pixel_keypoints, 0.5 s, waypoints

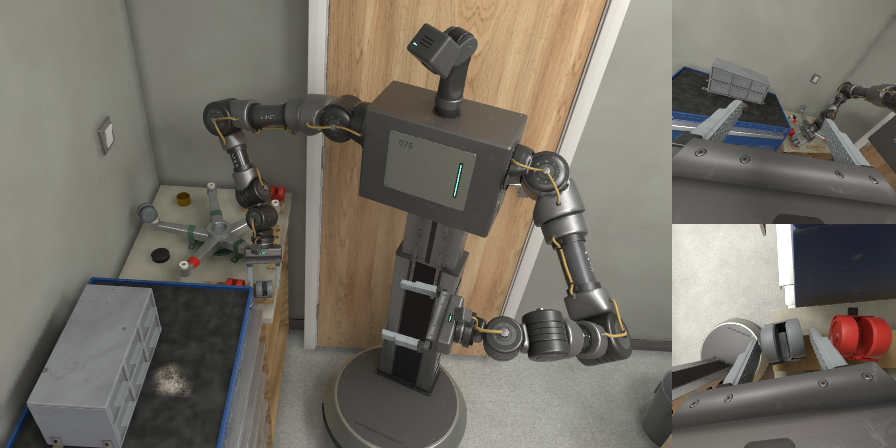R -217 186 1767, 1 98 18, -99 3 -11, 67. L 123 171 1168, -92 -22 31, 37 -75 55, 110. Base. Camera 1360, 4 -76 -64

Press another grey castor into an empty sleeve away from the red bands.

R427535504443591504412594503 L619650500
